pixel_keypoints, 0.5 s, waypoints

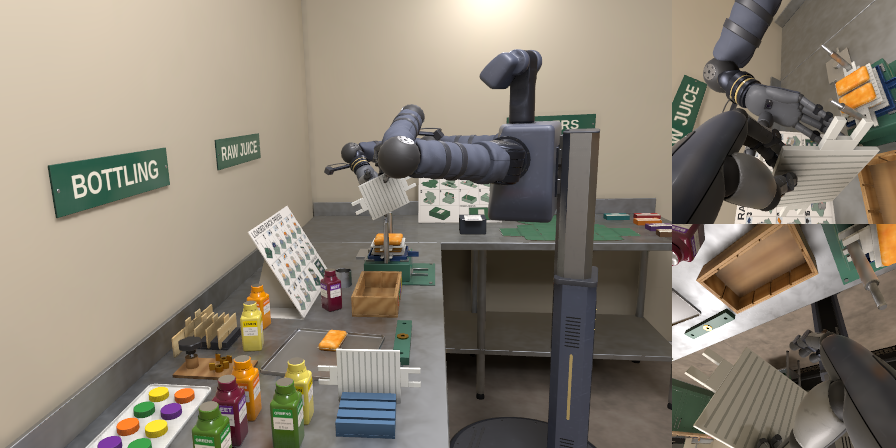R 127 -100 1658, 26 23 -94, 35 88 32, 96, tips 15 -24 116, 21 117 117, 4 118 118, -13 118 115, -27 114 95. L 151 -139 1603, -26 94 24, 20 29 -93, 0, tips 14 -39 123, 24 -54 125, 5 -54 125, -10 -43 56, -22 -42 51. Base. Camera 1414, -5 -98 -21

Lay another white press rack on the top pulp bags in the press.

R533453471537431471552482464t500500500m500500499r500501500l499501499 L559373499550431496547428502t505470485i496516493m500517490r500500500l500500500 B500500501
